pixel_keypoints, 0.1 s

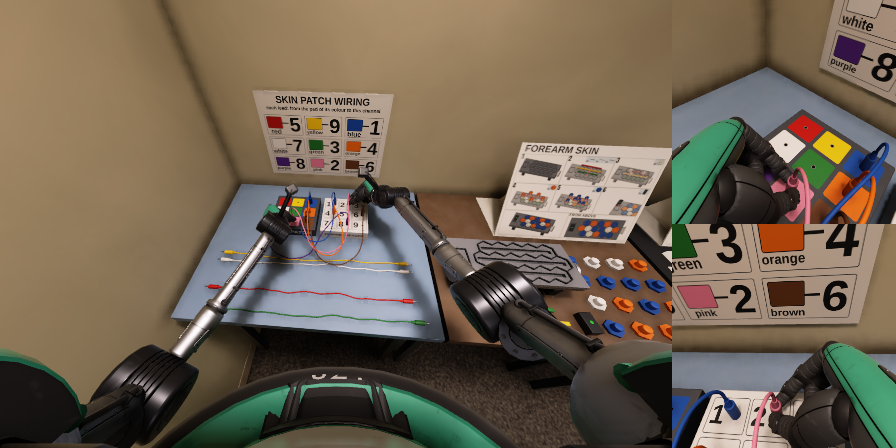R 52 -84 795, -63 37 68, 28 -71 64, 0, tips 14 37 124, 16 57 125, 6 45 63, -10 43 56, -22 42 51. L -150 -23 744, 38 11 92, 82 41 -40, 0, tips 14 -37 124, 16 -57 125, 7 -45 63, -10 -43 56, -22 -42 51. Base. Head 0 49. Camera 618, 0 -64 -77

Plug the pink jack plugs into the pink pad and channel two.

R539438503513466502514461502t503522491i504479491m500500500r500500500l501500501 L430479502456490501452487501t503478491i504521491m500500500r499500501l500500500 E500500
